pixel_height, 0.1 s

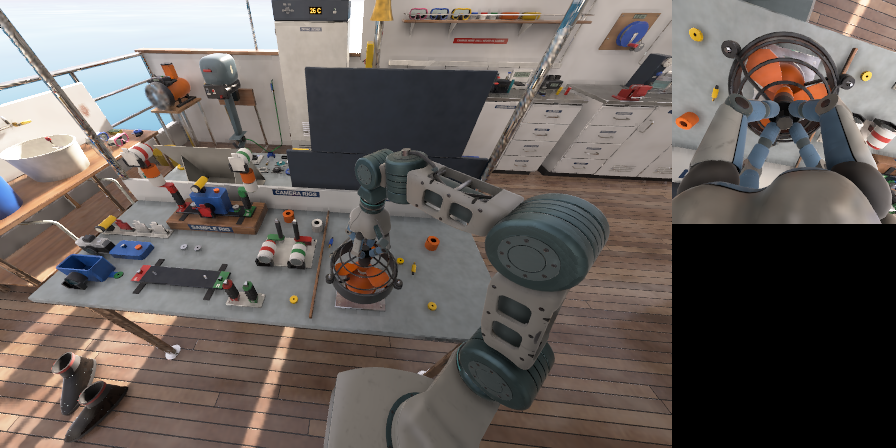R 87 511 412, 1 100 0, -81 1 58, 26, tips 0 -22 157, 22 0 158, 0 23 158, -23 0 158. Base. Head 9 45. Camera 735, 0 71 71, 100 0 0

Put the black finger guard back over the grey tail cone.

R365247224500501501485t500502499i495500497m500495496r506500496 B500500500
